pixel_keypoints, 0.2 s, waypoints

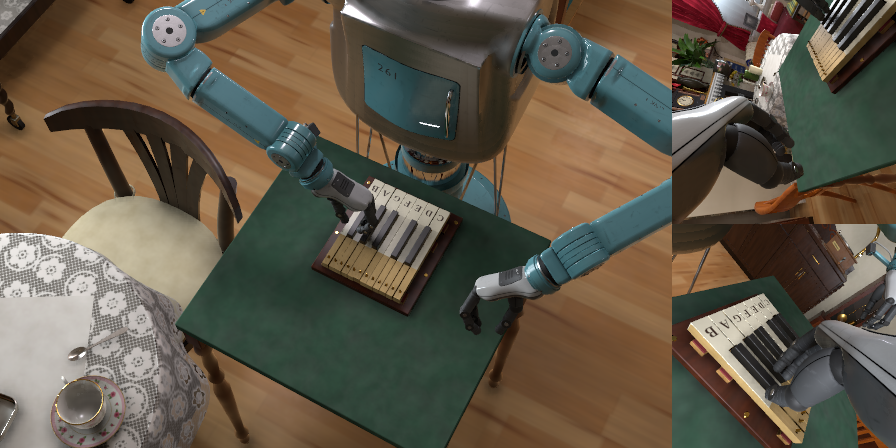R 34 -7 1762, 5 56 83, 92 29 -25, 20, tips 15 30 125, 21 65 126, 4 65 125. L 257 169 1559, -9 79 61, 98 16 -7, 22, tips 15 -28 125, 21 -65 126, 4 -66 125. Base. Camera 2406, -4 -49 -87

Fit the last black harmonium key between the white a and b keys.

R503422495495477494516488493t500499500i500500500m500501500 L665568500t500500500i500500500m500500500
